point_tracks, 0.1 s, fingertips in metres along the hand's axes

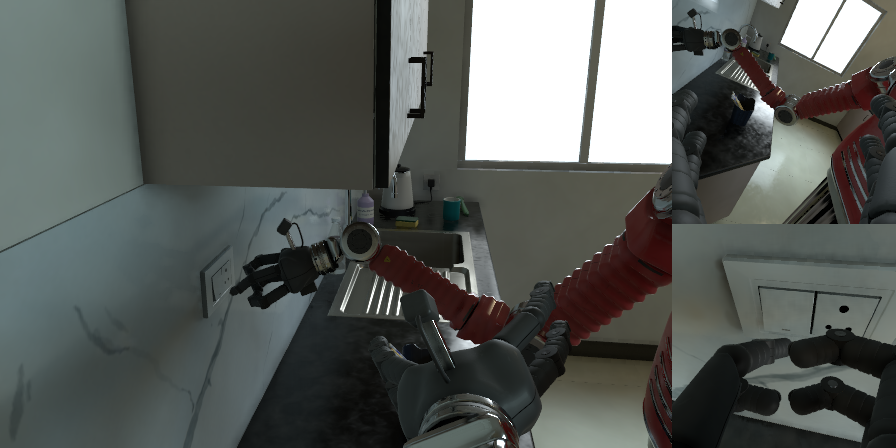R -176 117 1087, -93 35 5, -5 -28 96, 0, tips 0 0 147, 18 11 108, -18 11 108, -18 -11 108. L 112 99 520, 20 -21 96, 89 -36 -27, 126, tips 18 74 147, 18 -74 147, -18 -74 147, -18 74 147. Camera 799, -1 -96 -28
0: (298.9, 265.4, 1.081)
1: (235.7, 290.9, 1.077)
2: (236.9, 286.6, 1.097)
3 thumb: (0.000, 0.000, 0.147)
4 index: (0.018, 0.011, 0.108)
5 middle: (-0.018, 0.011, 0.108)
6 ring: (-0.018, -0.011, 0.108)
10: (466.5, 410.2, 0.405)
11: (550.3, 311.8, 0.500)
12: (387.3, 364.5, 0.539)
13 thumb: (0.018, 0.074, 0.147)
14 index: (0.018, -0.074, 0.147)
15 middle: (-0.018, -0.074, 0.147)
16 ring: (-0.018, 0.074, 0.147)

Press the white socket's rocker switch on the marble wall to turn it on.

0: (292.5, 265.9, 1.080)
1: (229.3, 291.2, 1.077)
2: (230.6, 286.9, 1.096)
3 thumb: (0.000, -0.001, 0.147)
10: (466.9, 410.1, 0.405)
11: (550.8, 311.9, 0.500)
12: (387.6, 364.3, 0.539)
